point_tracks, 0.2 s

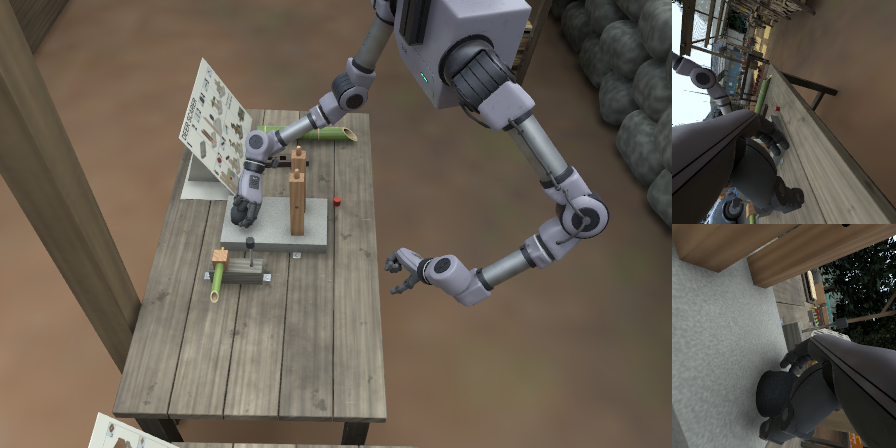R -292 -33 1656, -56 67 49, 34 73 -60, 74, tips 15 2 125, 25 92 126, 5 91 126, -11 40 63, -27 39 56. L 152 147 1429, -61 54 59, 6 76 -64, 55, tips 15 -12 124, 24 -81 125, 5 -82 126, -11 -41 66, -27 -38 59. Base. Camera 1327, 5 -64 -76
0: (259.7, 184.9, 1.597)
1: (236.9, 201.5, 1.684)
2: (244.1, 223.3, 1.628)
3: (0.015, 0.002, 0.125)
4: (0.025, 0.092, 0.126)
5: (0.005, 0.091, 0.126)
6: (-0.011, 0.040, 0.063)
7: (-0.027, 0.039, 0.056)
10: (423.7, 255.4, 1.359)
11: (393.7, 289.8, 1.405)
12: (390.2, 266.5, 1.453)
13: (0.015, -0.012, 0.124)
14: (0.024, -0.081, 0.125)
15: (0.005, -0.082, 0.126)
16: (-0.011, -0.041, 0.066)
17: (-0.027, -0.038, 0.059)
base: (0.000, 0.000, 0.000)

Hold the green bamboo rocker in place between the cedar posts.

0: (260.4, 182.7, 1.591)
1: (237.4, 198.8, 1.680)
2: (245.0, 221.8, 1.620)
3: (0.015, 0.000, 0.125)
4: (0.025, 0.094, 0.126)
5: (0.005, 0.093, 0.126)
6: (-0.011, 0.040, 0.066)
7: (-0.027, 0.038, 0.059)
10: (416.4, 253.1, 1.354)
11: (386.4, 287.4, 1.401)
12: (383.4, 264.2, 1.449)
14: (0.023, -0.082, 0.125)
16: (-0.012, -0.041, 0.066)
